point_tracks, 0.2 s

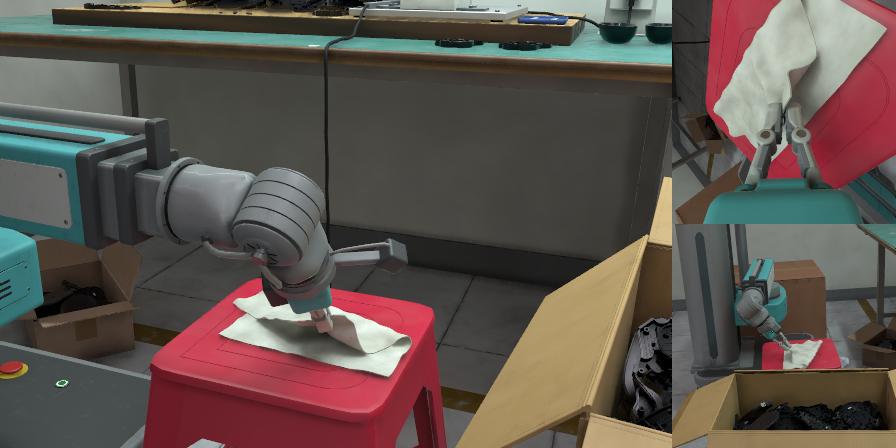R -14 104 798, 18 57 80, 15 79 -59, 2. Camera 863, 1 -95 -33
0: (297.5, 260.2, 0.701)
1: (320.7, 308.3, 0.804)
2: (323.3, 325.3, 0.791)

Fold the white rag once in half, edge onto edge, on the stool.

0: (310.1, 268.1, 0.692)
1: (333.4, 322.7, 0.790)
2: (332.4, 338.8, 0.778)
